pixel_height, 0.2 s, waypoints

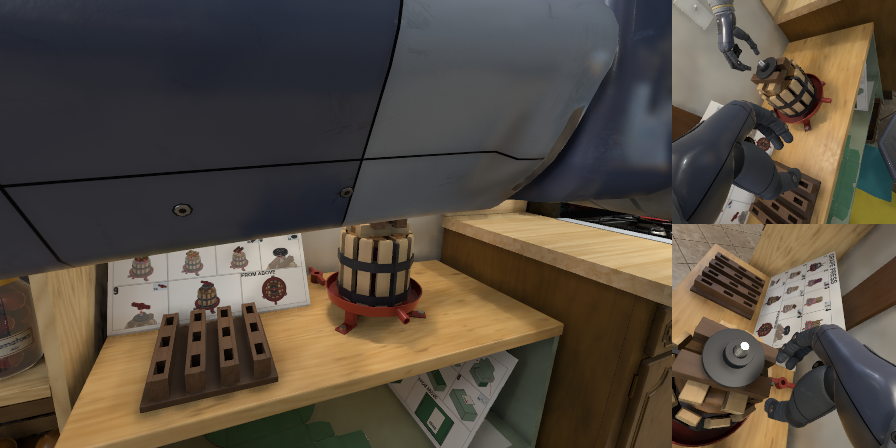R 97 103 770, 0 100 -3, -98 0 -19, 45, tips 15 16 124, 24 77 125, 6 77 125, -10 40 66, -22 40 59. L -16 41 400, 0 100 0, -39 0 -92, 32, tips 15 -24 124, 24 -70 125, 6 -70 125, -10 -40 66, -21 -39 59. Base. Camera 383, 1 23 97, 100 -4 0

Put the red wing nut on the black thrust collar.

R367204243501495500501t500500500i500500500m499500500r500500500l500500500 L321179342500500500499t500500500i500501500m500500500r500500499l500500500
